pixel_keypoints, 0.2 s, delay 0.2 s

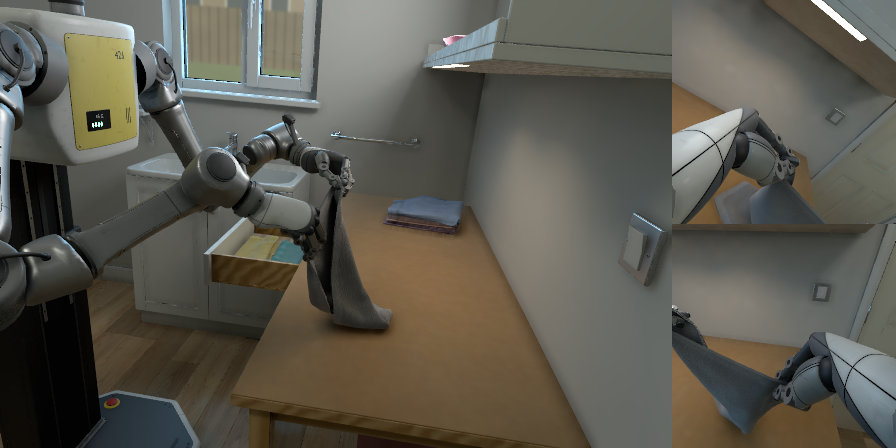R -52 40 869, 21 64 74, 96 0 -28, 0, tips 17 41 135, 26 54 136, 9 54 136, -12 51 132. L 11 -88 1018, 22 67 -71, -96 1 -28, 0, tips 17 -43 134, 26 -54 136, 3 -51 135, -12 -51 131. Base. Camera 1363, 8 -94 -33

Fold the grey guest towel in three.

R461408475470490461483489460t505536483i493480490m496489493r500500500 L496396502502440502510441502t504466483i494520490m503510494r500499500 B500500500
